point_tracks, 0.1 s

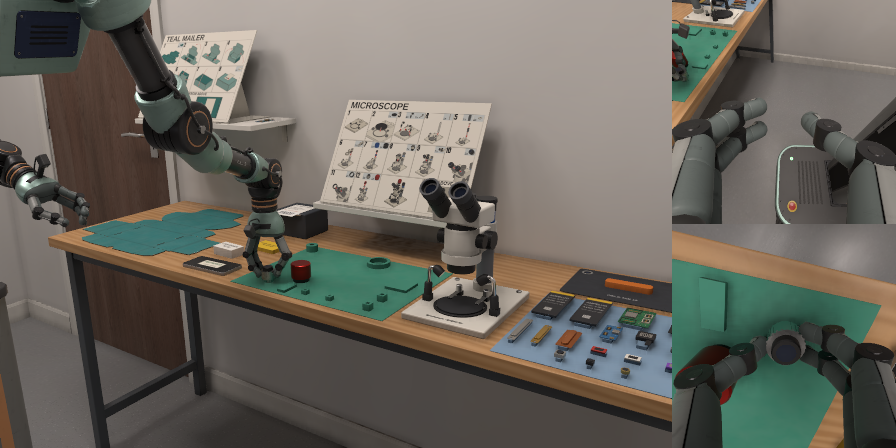R -159 109 1497, 3 96 27, -93 -7 36, 25, tips 0 -21 145, 12 21 146, -12 20 147. L -551 -12 1321, 79 54 -29, -49 25 -84, 30, tips 0 24 145, 12 -23 146, -12 -23 146. Base. Camera 532, -3 -96 -27
0: (264.6, 220.4, 1.464)
1: (276.2, 270.1, 1.489)
2: (259.4, 268.3, 1.505)
3: (0.000, -0.021, 0.145)
4: (0.012, 0.021, 0.146)
5: (-0.012, 0.020, 0.147)
10: (34.2, 187.0, 1.357)
11: (61.3, 220.1, 1.300)
12: (81.1, 214.3, 1.342)
13: (0.000, 0.024, 0.145)
14: (0.012, -0.023, 0.146)
15: (-0.012, -0.023, 0.146)
base: (0.000, 0.000, 0.000)

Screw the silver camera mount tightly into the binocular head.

0: (264.7, 220.3, 1.464)
1: (273.5, 269.7, 1.491)
2: (262.3, 268.5, 1.502)
3: (0.000, -0.008, 0.140)
4: (0.012, 0.013, 0.143)
5: (-0.012, 0.008, 0.143)
10: (34.3, 187.0, 1.357)
11: (61.2, 220.1, 1.300)
12: (81.3, 214.2, 1.342)
14: (0.012, -0.023, 0.147)
15: (-0.012, -0.023, 0.147)
